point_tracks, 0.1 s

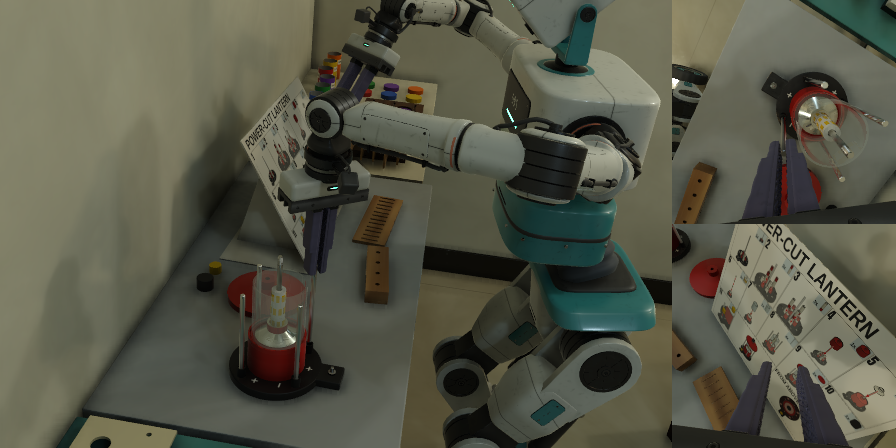R 5 -244 1655, -49 86 12, -58 -43 69, 30. L -33 63 1197, -11 84 53, -88 17 -45, 7. Base. Camera 819, 7 -88 -48
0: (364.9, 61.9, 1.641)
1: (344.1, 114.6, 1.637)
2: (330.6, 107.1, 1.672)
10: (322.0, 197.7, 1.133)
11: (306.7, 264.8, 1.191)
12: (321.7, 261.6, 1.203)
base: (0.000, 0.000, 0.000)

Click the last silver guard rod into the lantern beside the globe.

0: (364.8, 61.8, 1.641)
1: (344.0, 114.6, 1.637)
2: (330.5, 107.1, 1.672)
10: (321.5, 203.2, 1.138)
11: (308.3, 269.6, 1.197)
12: (319.6, 267.2, 1.206)
